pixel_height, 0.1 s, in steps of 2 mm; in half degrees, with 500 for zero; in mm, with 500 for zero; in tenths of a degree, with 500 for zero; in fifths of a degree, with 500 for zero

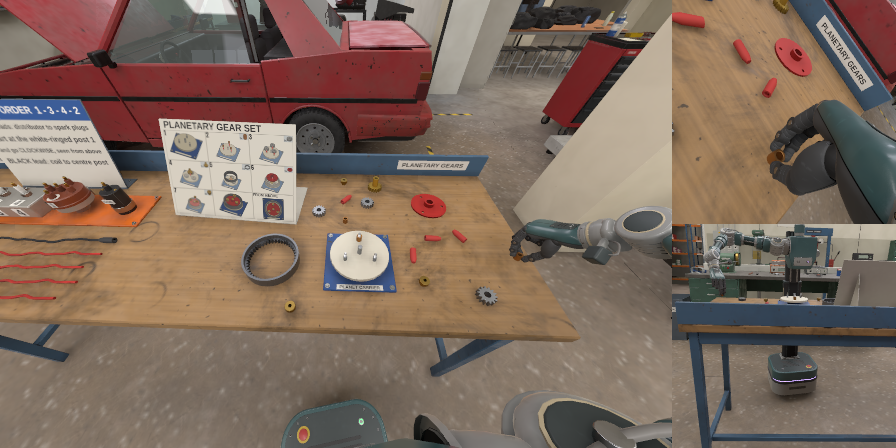R 483 491 333, 0 100 1, -45 -1 89, 6, tips 15 35 124, 25 58 126, 6 54 125, -10 40 59, -21 40 53. Base. Head -9 48. Camera 1391, 0 74 67, 100 0 0

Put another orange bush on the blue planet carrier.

R504249456500485500494t502515495i497489496m499493497r500501498l500501499 B500500500
